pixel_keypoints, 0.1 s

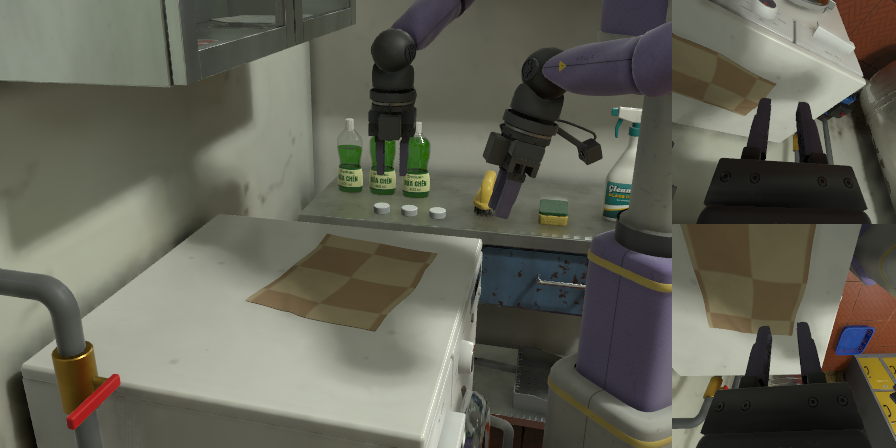R 88 -89 1078, 2 93 36, 98 6 -20, 24. L 218 -26 914, -25 90 35, 3 37 -93, 24. Camera 1358, -2 -93 -37

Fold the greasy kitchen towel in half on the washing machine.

R547311511534423507561423513 L691359517658490519653473518
